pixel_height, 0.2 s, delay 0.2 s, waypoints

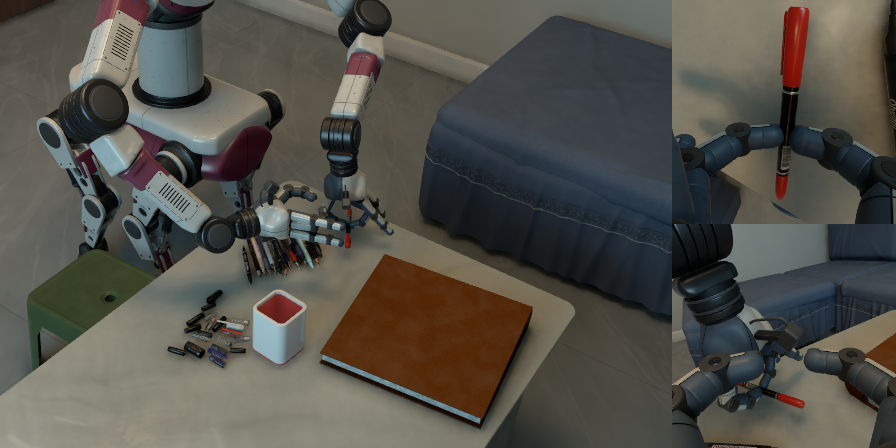R 38 1072 1460, 88 -2 47, 48 7 -88, 26, tips 0 -23 129, 23 103 129, 0 21 130, -23 99 132. L 108 1208 1561, 15 99 -5, -99 15 5, 3, tips 0 13 129, 23 -89 140, 0 -8 132, -23 -77 145. Camera 1240, 4 61 79, 100 -6 0

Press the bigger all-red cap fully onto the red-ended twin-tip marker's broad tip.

R320202167500500500501t500500500i500500500m500500500r500504496 L348231015505501499497t500493495i500499499m500509495r500500500
